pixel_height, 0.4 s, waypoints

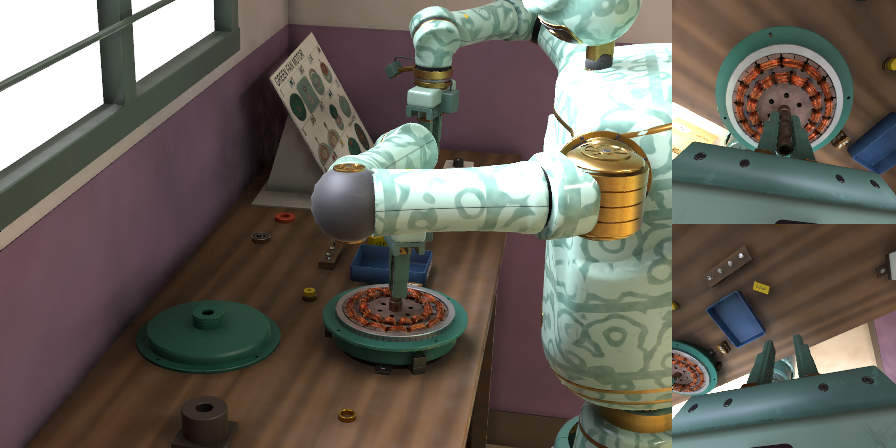R 171 612 1883, 0 100 -1, 46 1 89, 26. L 101 708 1524, -2 100 -1, -17 0 99, 16. Base. Camera 801, 0 37 93, 100 -1 0

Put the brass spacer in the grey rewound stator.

R429150190 L397286091500500500524 B500500500
